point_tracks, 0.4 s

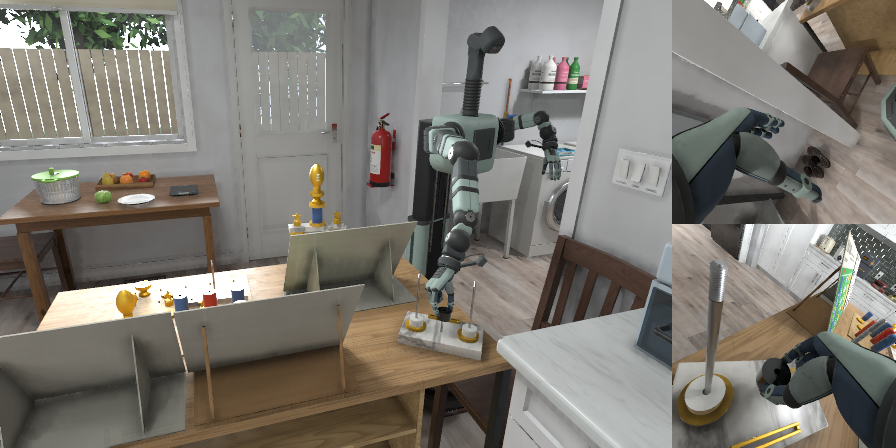R 294 238 1188, 15 99 3, -88 15 -45, 19, tips 13 17 105, 13 60 106, 6 38 52, -8 36 47. L 953 -219 1950, 0 94 35, 2 -35 94, 81, tips 13 10 103, 18 -89 104, 3 -90 105, -11 -90 102. Base. Camera 1507, 1 -94 -34
0: (436.2, 266.8, 1.184)
1: (447.8, 308.3, 1.197)
2: (436.8, 311.7, 1.179)
3: (0.013, 0.017, 0.105)
4: (0.013, 0.060, 0.106)
5: (0.006, 0.038, 0.052)
6: (-0.008, 0.036, 0.047)
10: (551.6, 147.6, 1.909)
11: (542.3, 171.6, 1.998)
12: (552.1, 177.0, 1.903)
13: (0.013, 0.010, 0.103)
14: (0.018, -0.089, 0.104)
15: (0.003, -0.090, 0.105)
16: (-0.011, -0.090, 0.102)
base: (0.000, 0.000, 0.000)

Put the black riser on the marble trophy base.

0: (434.8, 270.8, 1.189)
1: (445.0, 312.7, 1.197)
2: (438.3, 314.8, 1.186)
3: (0.014, 0.030, 0.102)
4: (0.014, 0.047, 0.103)
10: (551.6, 147.6, 1.909)
11: (542.3, 171.6, 1.997)
12: (552.1, 177.0, 1.903)
